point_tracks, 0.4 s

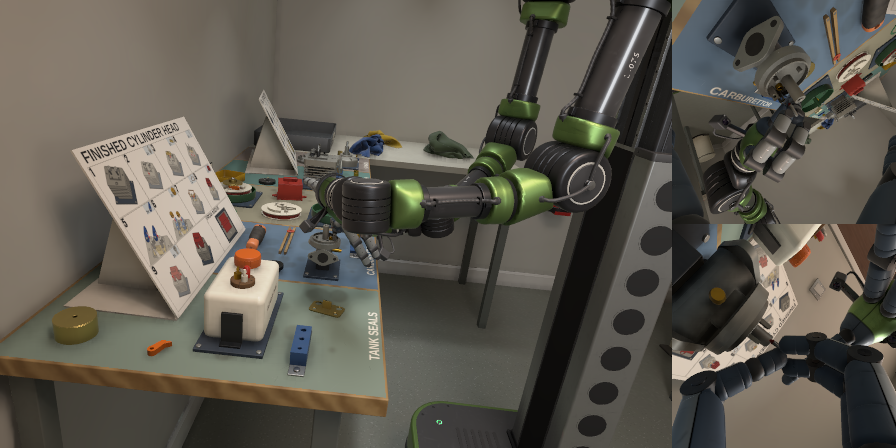R -8 -9 939, -85 -6 -52, 52 -31 -80, 0, tips 0 -6 129, 12 5 131, -12 5 130. L 5 -5 923, 1 33 94, -61 -74 27, 126, tips 0 103 127, 12 -103 129, -12 -103 128. Base. Camera 426, 9 -94 -34
0: (378.1, 222.1, 1.002)
1: (328.5, 220.0, 0.947)
2: (333.5, 216.9, 0.931)
3: (0.000, -0.006, 0.129)
4: (0.012, 0.005, 0.131)
5: (-0.012, 0.005, 0.130)
10: (337.1, 197.2, 0.809)
11: (315.8, 193.8, 0.942)
12: (360.6, 248.0, 0.903)
13: (0.000, 0.103, 0.127)
14: (0.012, -0.103, 0.129)
15: (-0.012, -0.103, 0.128)
base: (0.000, 0.000, 0.000)

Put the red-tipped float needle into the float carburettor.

0: (375.9, 223.8, 1.011)
1: (328.2, 222.2, 0.950)
2: (333.6, 219.3, 0.934)
3: (0.000, -0.005, 0.128)
4: (0.012, 0.004, 0.130)
5: (-0.012, 0.005, 0.131)
10: (337.1, 197.2, 0.809)
11: (315.8, 193.8, 0.942)
12: (360.6, 247.9, 0.903)
13: (0.000, 0.104, 0.126)
15: (-0.012, -0.102, 0.129)
